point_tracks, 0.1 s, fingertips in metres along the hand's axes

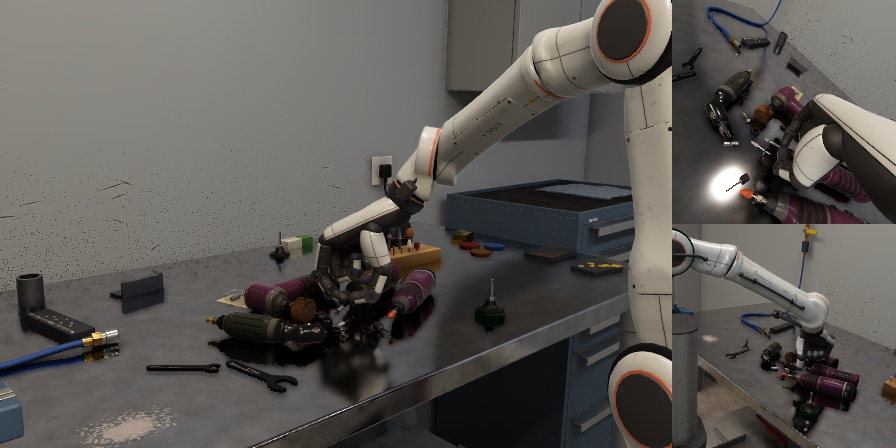R 20 137 1020, -6 99 8, -91 -9 41, 0, tips 25 54 154, 27 75 156, 10 64 89, -14 60 80, -31 60 72. Camera 347, 1 -98 -19
0: (351.1, 233.7, 1.010)
1: (352.2, 305.4, 1.016)
2: (341.3, 303.7, 1.025)
3 thumb: (0.025, 0.054, 0.154)
4 index: (0.027, 0.075, 0.156)
5 middle: (0.010, 0.064, 0.089)
6 ring: (-0.014, 0.060, 0.080)
7 little: (-0.031, 0.060, 0.072)

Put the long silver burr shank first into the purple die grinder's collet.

0: (351.0, 233.9, 1.010)
1: (352.3, 305.6, 1.016)
2: (341.2, 303.9, 1.024)
3 thumb: (0.025, 0.060, 0.151)
4 index: (0.027, 0.070, 0.154)
6 ring: (-0.014, 0.061, 0.079)
